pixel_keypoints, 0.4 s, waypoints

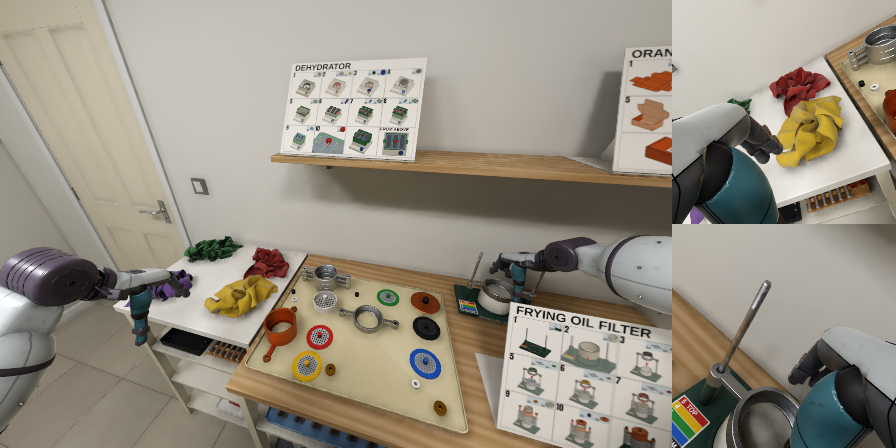R 595 209 796, -1 86 51, 3 -51 86, 83, tips 22 -13 152, 22 125 154, 8 56 98. L -443 228 578, 0 88 47, -7 47 -88, 119, tips 21 14 152, 30 -130 154, 6 -130 154. Base. Camera 683, 0 -88 -47

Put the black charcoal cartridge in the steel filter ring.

R680545495674600501658571490t500503500i499501499m500499496 L310577499 B500500500
